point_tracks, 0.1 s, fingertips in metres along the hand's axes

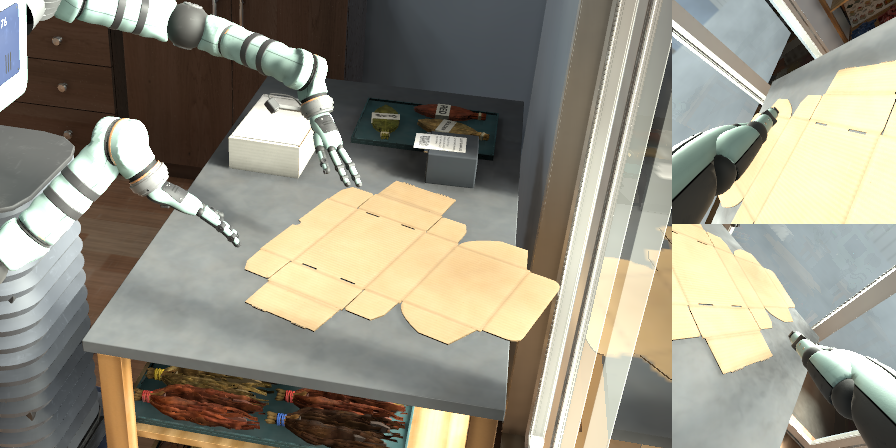R -247 29 1548, -3 86 51, 98 12 -14, 25, tips 47 87 63, 22 121 81, 3 129 85. L -18 -96 1803, -3 87 49, -59 -41 69, 24, tips 47 -87 62, 22 -119 84, 3 -129 86. Base. Camera 982, 4 -86 -51
0: (182.8, 176.5, 1.487)
1: (173.3, 238.9, 1.551)
2: (199.3, 242.4, 1.545)
3 thumb: (0.047, 0.087, 0.063)
4 index: (0.022, 0.121, 0.081)
5 middle: (0.003, 0.129, 0.085)
10: (327.1, 116.1, 1.744)
11: (319.0, 169.4, 1.819)
12: (332.3, 177.9, 1.788)
13 thumb: (0.047, -0.087, 0.062)
14 index: (0.022, -0.119, 0.084)
15 middle: (0.003, -0.129, 0.086)
base: (0.000, 0.000, 0.000)

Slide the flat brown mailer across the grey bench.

0: (207.5, 169.9, 1.518)
1: (197.8, 231.2, 1.582)
2: (223.3, 234.4, 1.576)
3 thumb: (0.048, 0.087, 0.063)
10: (327.2, 116.2, 1.744)
11: (319.1, 169.4, 1.819)
12: (332.4, 178.0, 1.788)
14 index: (0.023, -0.120, 0.081)
